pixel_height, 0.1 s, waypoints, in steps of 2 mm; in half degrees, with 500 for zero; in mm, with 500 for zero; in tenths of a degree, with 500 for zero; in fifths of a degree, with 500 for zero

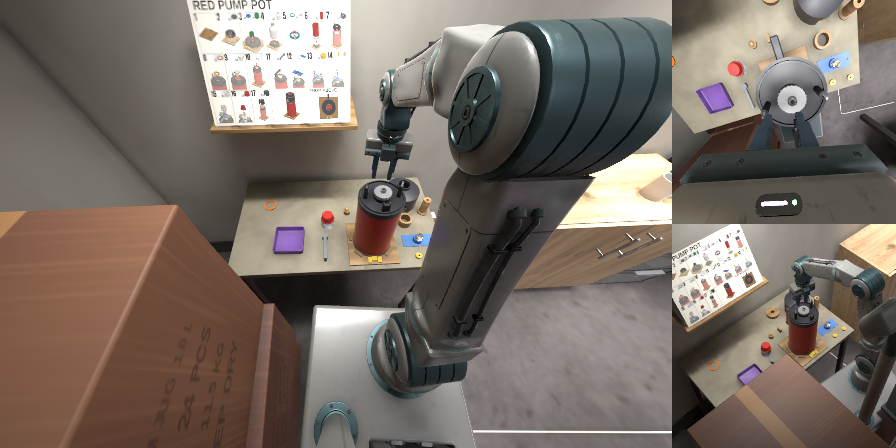R 131 436 489, 0 100 -1, 98 0 -18, 32. Base. Head 2 54. Camera 1512, 0 81 58, 100 0 0

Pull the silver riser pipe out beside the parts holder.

R384183517501501499500 B501500500 E495498
